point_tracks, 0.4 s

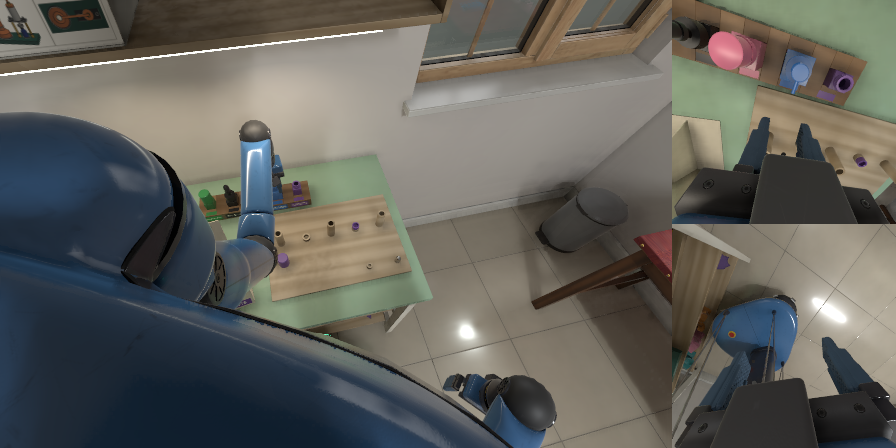R 304 398 647, 0 51 86, 82 49 -30, 94. L -205 -111 918, 0 52 86, 95 -27 16, 37. Base. Head 30 59. Camera 891, 0 -51 -86
0: (494.2, 399.4, 0.544)
1: (445.5, 382.0, 0.664)
2: (493.7, 415.8, 0.631)
10: (263.2, 162.6, 0.815)
11: (279.9, 186.5, 0.923)
12: (262.5, 190.8, 0.914)
base: (0.000, 0.000, 0.000)
head: (0.525, 1.036)

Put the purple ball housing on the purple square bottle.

0: (494.1, 399.5, 0.544)
1: (445.4, 382.0, 0.664)
2: (493.6, 415.8, 0.631)
10: (296.2, 172.6, 0.822)
11: (309.2, 195.4, 0.928)
12: (292.1, 199.3, 0.921)
